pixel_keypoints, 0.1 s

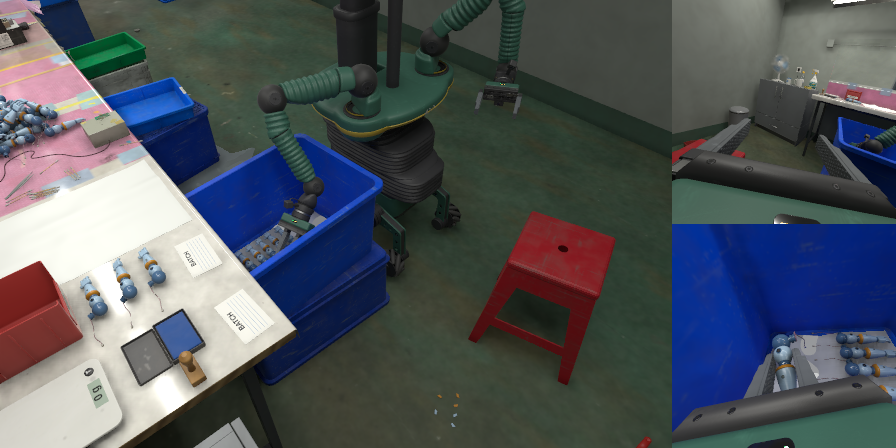R -179 114 1549, -40 92 -3, -84 -35 41, 29. L 531 -373 1538, -36 72 -59, -93 -20 31, 110. Base. Camera 1617, -5 -71 -71

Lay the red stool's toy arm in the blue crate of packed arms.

R465516522456567523446559521 L663302500637328500678335500 B500500500
